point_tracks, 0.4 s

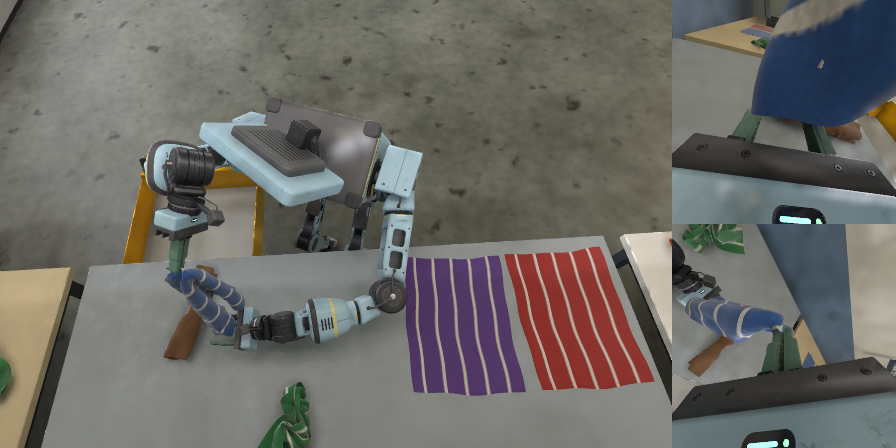R -329 85 766, -24 94 25, -27 18 -95, 3. L -345 311 1077, -96 13 24, -1 -89 45, 54. Base. Camera 2000, -5 -45 -89
0: (183.9, 209.2, 0.736)
1: (179.3, 262.6, 0.777)
2: (171.9, 265.8, 0.755)
10: (253.8, 327.4, 1.048)
11: (218.0, 317.1, 1.093)
12: (214.5, 343.2, 1.060)
base: (0.000, 0.000, 0.000)

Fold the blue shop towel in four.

0: (184.1, 209.1, 0.736)
1: (179.1, 262.7, 0.775)
2: (172.6, 265.5, 0.756)
10: (253.8, 327.5, 1.047)
11: (217.7, 319.4, 1.090)
12: (214.9, 340.9, 1.063)
